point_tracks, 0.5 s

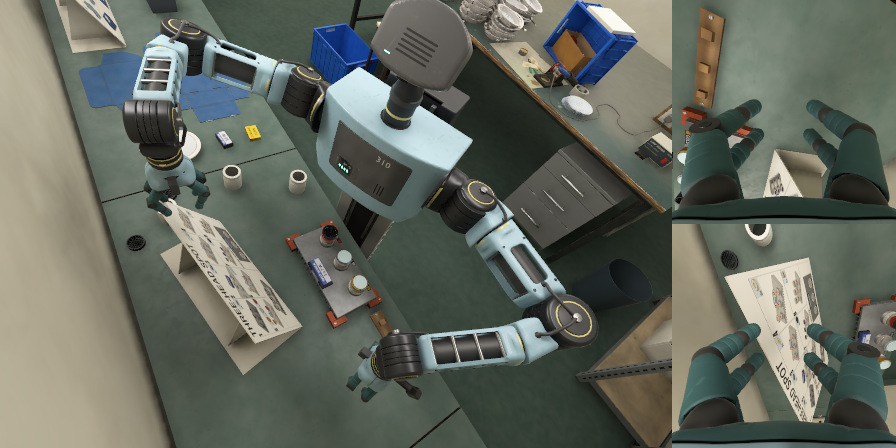R -333 -50 707, -19 51 84, 90 -25 35, 47, tips 19 -32 131, 19 32 131, -19 31 131, -19 -31 131. L 69 342 752, -20 51 84, -59 62 -52, 46, tips 19 31 131, 19 -31 131, -19 -32 131, -19 31 131. Base. Camera 944, 19 -51 -84
0: (167.0, 162.9, 0.606)
1: (163.6, 203.6, 0.695)
2: (197.0, 196.5, 0.719)
3: (0.019, -0.032, 0.131)
4: (0.019, 0.032, 0.131)
5: (-0.019, 0.031, 0.131)
6: (-0.019, -0.031, 0.131)
10: (381.6, 364.4, 0.652)
11: (357.2, 384.9, 0.735)
12: (372.7, 360.2, 0.769)
13: (0.019, 0.031, 0.131)
14: (0.019, -0.031, 0.131)
15: (-0.019, -0.032, 0.131)
16: (-0.019, 0.031, 0.131)
base: (0.000, 0.000, 0.000)

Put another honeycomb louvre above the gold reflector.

0: (98.2, 168.8, 0.616)
1: (110.0, 196.0, 0.722)
2: (131.8, 213.2, 0.711)
5: (-0.019, 0.032, 0.131)
6: (-0.019, -0.032, 0.131)
10: (381.7, 364.4, 0.652)
11: (357.2, 384.9, 0.735)
12: (372.7, 360.2, 0.769)
14: (0.019, -0.032, 0.131)
